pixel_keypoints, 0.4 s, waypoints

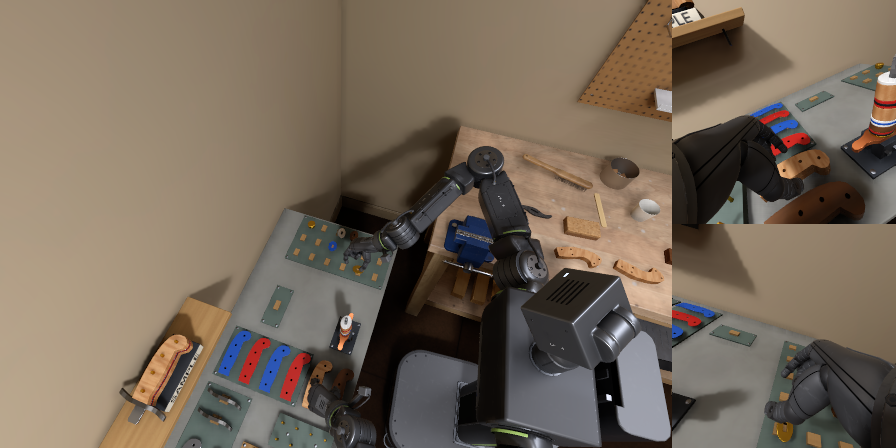R 55 124 1112, -22 78 59, -87 -43 24, 23, tips 12 15 104, 12 64 105, 6 36 62, -8 34 56, -18 33 49. L -26 424 957, 11 14 98, 93 34 -15, 24, tips 13 -14 104, 13 -64 106, 6 -36 62, -8 -34 55, -18 -33 50. Base. Camera 1122, -1 -51 -86

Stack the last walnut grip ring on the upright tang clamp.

R528466618525511613516506608t500500500m500501499l500500499 L482762500497743500482733500t500500500i500500500m500500500r500500499l500500500 B500500500
